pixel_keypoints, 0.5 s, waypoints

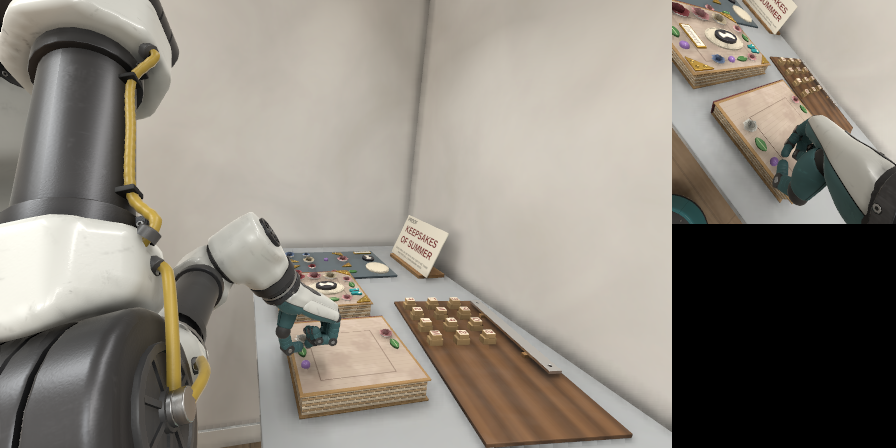R -47 206 568, -6 97 23, 82 -9 56, 0, tips 17 33 106, 19 53 107, 7 44 74, -10 40 65, -21 39 59. Base. Camera 398, 5 -97 -23

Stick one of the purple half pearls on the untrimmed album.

R474602505466707503476701503t500507500i500499501m499500500r500500501l500500501 B500500500
